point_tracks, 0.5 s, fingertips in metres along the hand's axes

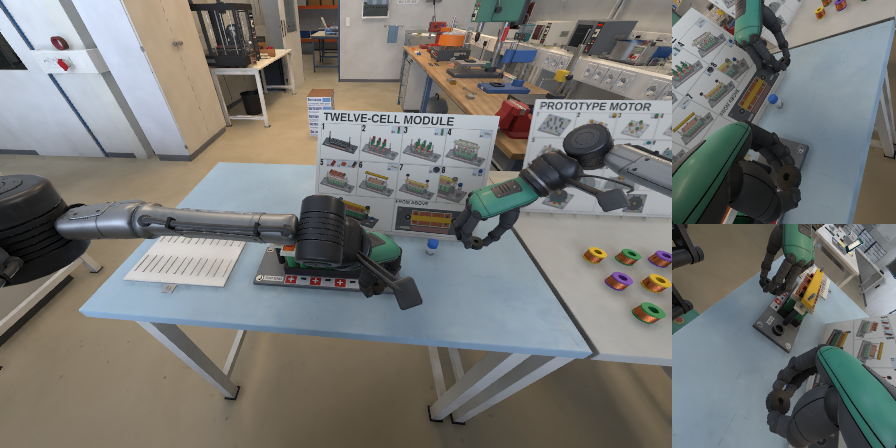R 290 34 498, 3 74 67, -100 -4 8, 22, tips 15 27 124, 24 64 125, 6 64 125, -10 42 56, -22 41 51. L 73 109 434, 2 74 67, -72 48 -51, 22, tips 15 -27 124, 24 -64 125, 6 -64 125, -10 -43 56, -22 -42 51. Base. Head 6 35. Camera 451, -1 -74 -67
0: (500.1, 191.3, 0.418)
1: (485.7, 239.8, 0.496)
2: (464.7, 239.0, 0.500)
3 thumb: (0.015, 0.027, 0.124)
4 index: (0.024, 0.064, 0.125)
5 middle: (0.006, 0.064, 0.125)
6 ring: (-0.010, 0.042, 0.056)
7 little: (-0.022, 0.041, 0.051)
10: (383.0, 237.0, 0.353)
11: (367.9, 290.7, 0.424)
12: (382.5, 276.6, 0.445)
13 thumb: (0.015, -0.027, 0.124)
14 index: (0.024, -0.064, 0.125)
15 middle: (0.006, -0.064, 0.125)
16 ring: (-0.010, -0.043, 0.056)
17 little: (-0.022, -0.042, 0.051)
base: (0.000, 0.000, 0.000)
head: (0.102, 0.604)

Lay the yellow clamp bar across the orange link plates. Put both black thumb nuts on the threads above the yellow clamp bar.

0: (442.1, 173.6, 0.392)
1: (432.6, 227.6, 0.471)
2: (418.7, 227.1, 0.474)
3 thumb: (0.016, 0.040, 0.120)
4 index: (0.023, 0.056, 0.123)
5 middle: (0.006, 0.057, 0.122)
7 little: (-0.021, 0.041, 0.052)
10: (319.3, 210.4, 0.353)
11: (319.7, 267.4, 0.425)
12: (326.6, 256.5, 0.443)
13 thumb: (0.016, -0.042, 0.121)
14 index: (0.023, -0.058, 0.123)
15 middle: (0.006, -0.057, 0.122)
16 ring: (-0.010, -0.042, 0.056)
17 little: (-0.021, -0.041, 0.051)
head: (0.103, 0.602)
